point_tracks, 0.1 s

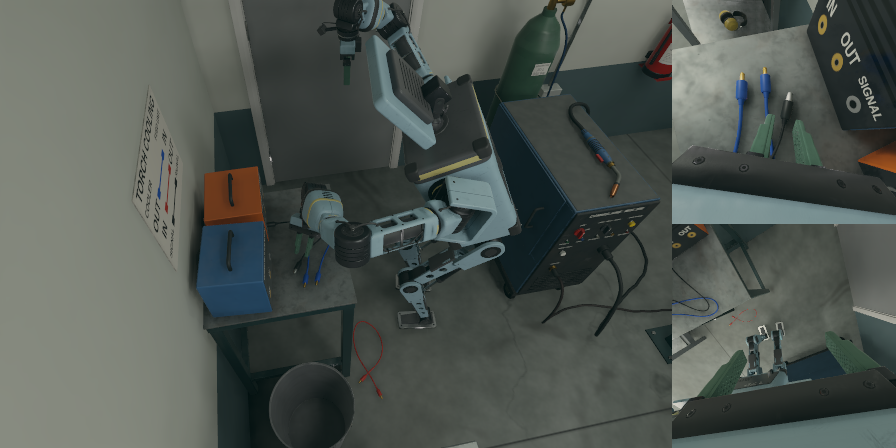R 38 -522 1405, 0 60 80, 3 -80 60, 110. L -114 94 1397, -21 92 34, -93 -29 21, 27. Base. Camera 2049, -1 -60 -80
0: (346.7, 36.0, 1.309)
1: (345.8, 81.2, 1.366)
2: (346.2, 59.2, 1.444)
10: (307.9, 217.9, 1.357)
11: (295.0, 248.5, 1.402)
12: (307.6, 252.6, 1.392)
base: (0.000, 0.000, 0.000)

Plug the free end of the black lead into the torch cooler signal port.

0: (346.6, 36.1, 1.309)
1: (345.7, 81.3, 1.366)
2: (346.2, 59.3, 1.444)
10: (305.9, 223.0, 1.362)
11: (293.0, 253.2, 1.407)
12: (305.5, 257.5, 1.397)
